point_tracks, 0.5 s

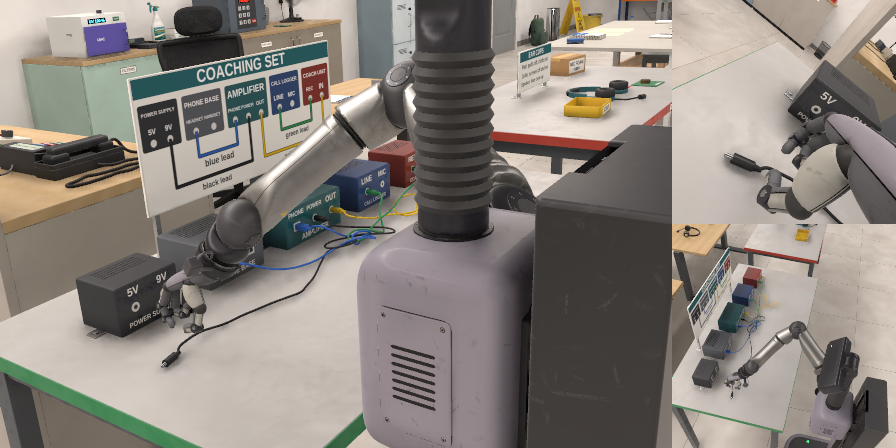R -232 160 1097, -9 99 13, -79 -15 59, 13, tips 15 22 90, 15 57 92, 5 37 62, -8 34 55. Base. Camera 546, -6 -94 -34
0: (184.3, 251.0, 1.082)
1: (186.5, 332.8, 1.088)
2: (172.0, 327.7, 1.107)
3: (0.015, 0.022, 0.090)
4: (0.015, 0.057, 0.092)
5: (0.005, 0.037, 0.062)
6: (-0.008, 0.034, 0.055)
base: (0.000, 0.000, 0.000)

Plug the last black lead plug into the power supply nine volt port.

0: (180.5, 245.9, 1.089)
1: (187.2, 327.1, 1.094)
2: (168.9, 324.0, 1.107)
3: (0.015, 0.021, 0.090)
4: (0.014, 0.057, 0.092)
5: (0.005, 0.036, 0.061)
